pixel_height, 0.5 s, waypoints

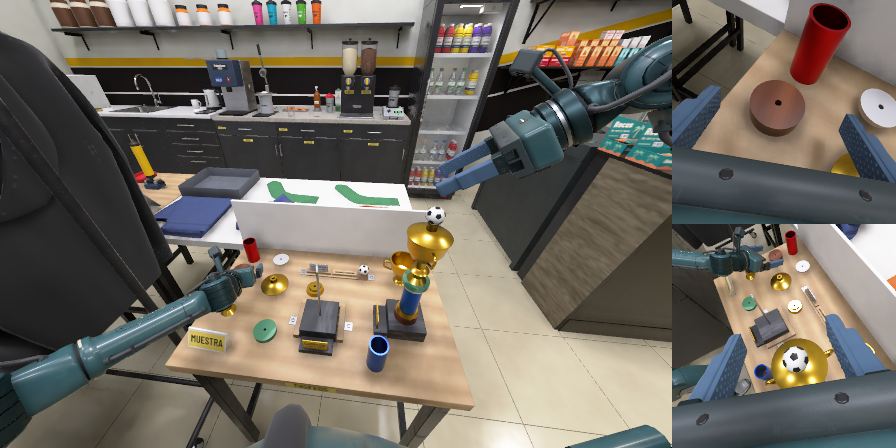R 177 143 335, -70 64 30, 39 0 92, 74. L -295 515 483, -19 53 82, 97 -1 23, 110. Base. Camera 560, 0 57 82, 100 0 0

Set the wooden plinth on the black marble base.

R446176417500500500500 L240270025500499501473 B500500500
